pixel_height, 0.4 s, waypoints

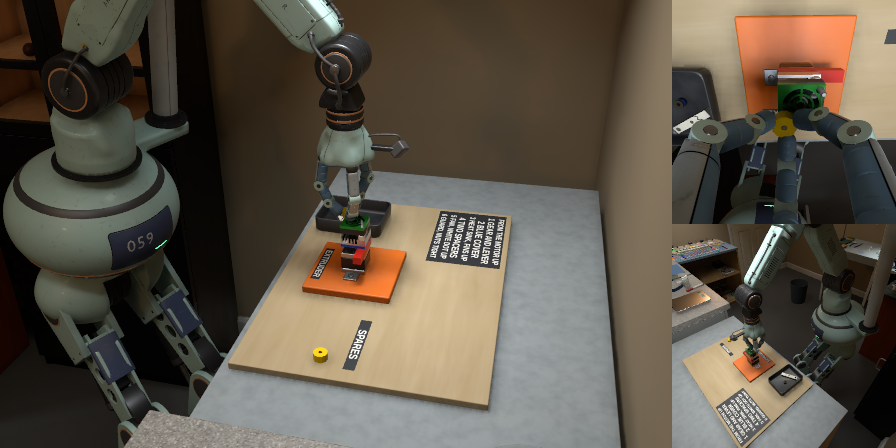R 1 583 1081, 0 100 -1, -72 -1 -69, 16, tips 0 -17 146, 15 8 147, -10 9 146. Base. Camera 717, -1 49 87, 100 3 0

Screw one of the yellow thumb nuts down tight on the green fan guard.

R347206135500573500485t500512495i483490490m512486491 B500500500
